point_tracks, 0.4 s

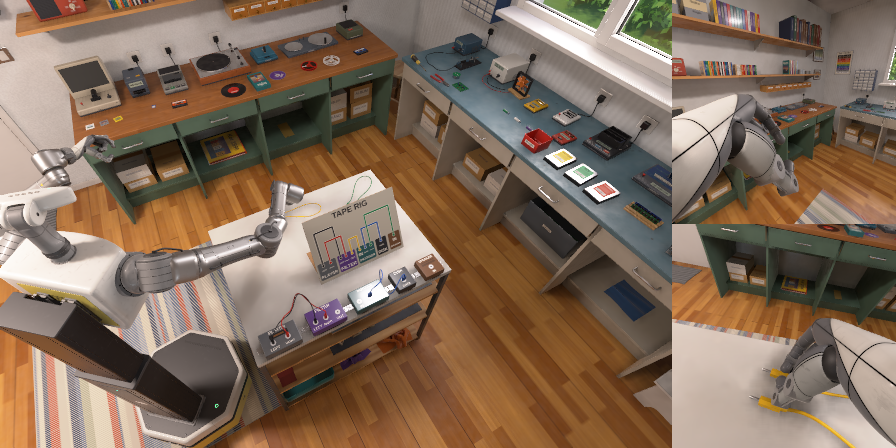R -299 -47 1808, -32 77 55, -31 -63 71, 0, tips 18 41 122, 19 61 123, 7 47 74, -11 44 65. L -917 -298 1515, 65 18 74, 4 96 -27, 14, tips 16 -29 122, 17 -73 124, 7 -47 80, -11 -44 71. Base. Camera 1408, -2 -61 -79
0: (280.1, 193.7, 1.742)
1: (274.6, 214.8, 1.801)
2: (273.9, 212.3, 1.816)
3: (0.018, 0.041, 0.122)
4: (0.019, 0.061, 0.123)
5: (0.007, 0.047, 0.074)
6: (-0.011, 0.044, 0.065)
10: (78.8, 140.5, 1.427)
11: (112.2, 154.5, 1.510)
12: (113.2, 146.9, 1.520)
13: (0.016, -0.029, 0.122)
14: (0.017, -0.073, 0.124)
15: (0.007, -0.047, 0.080)
16: (-0.011, -0.044, 0.071)
base: (0.000, 0.000, 0.000)

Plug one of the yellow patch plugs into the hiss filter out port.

0: (279.2, 189.3, 1.718)
1: (273.6, 210.8, 1.777)
2: (272.9, 208.3, 1.791)
3: (0.018, 0.046, 0.120)
4: (0.020, 0.057, 0.121)
5: (0.007, 0.047, 0.069)
6: (-0.011, 0.045, 0.062)
10: (78.7, 140.6, 1.426)
11: (112.1, 154.5, 1.510)
12: (113.1, 146.9, 1.519)
14: (0.017, -0.072, 0.124)
15: (0.007, -0.047, 0.079)
